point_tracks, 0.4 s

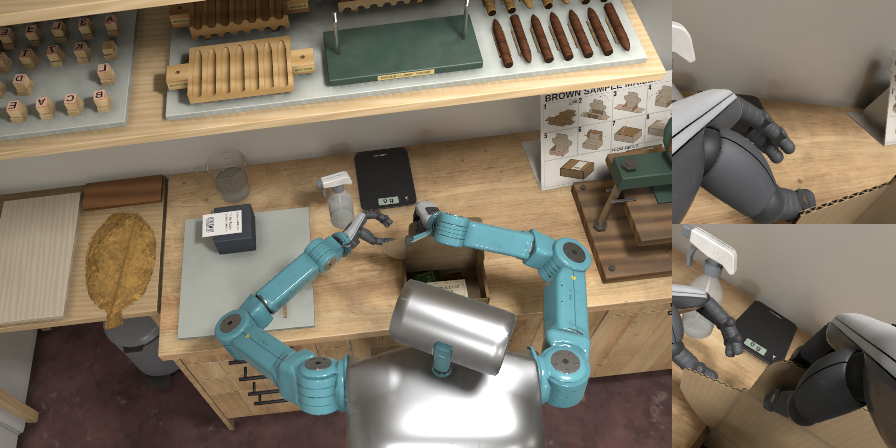R 208 17 1685, -13 49 86, -7 -87 49, 0, tips 15 41 124, 19 53 125, 5 53 125. L 139 19 1776, 90 19 39, 5 84 -53, 40, tips 15 -20 124, 21 -74 126, 4 -75 125. Base. Camera 1676, -8 -53 -84
0: (428.6, 205.6, 1.582)
1: (417.0, 233.1, 1.681)
2: (416.1, 226.3, 1.690)
3: (0.015, 0.041, 0.124)
4: (0.019, 0.053, 0.125)
5: (0.005, 0.053, 0.125)
10: (346.7, 221.7, 1.729)
11: (387.8, 239.7, 1.760)
12: (385.7, 220.8, 1.792)
13: (0.015, -0.020, 0.124)
14: (0.021, -0.074, 0.126)
15: (0.004, -0.075, 0.125)
base: (0.000, 0.000, 0.000)

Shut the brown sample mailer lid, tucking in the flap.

0: (428.4, 206.1, 1.590)
1: (417.1, 233.7, 1.688)
2: (416.2, 226.8, 1.698)
3: (0.018, 0.067, 0.111)
4: (0.020, 0.035, 0.117)
5: (0.005, 0.043, 0.120)
10: (346.6, 231.4, 1.714)
11: (388.0, 249.3, 1.745)
12: (385.9, 230.0, 1.777)
14: (0.022, -0.073, 0.126)
15: (0.004, -0.074, 0.125)
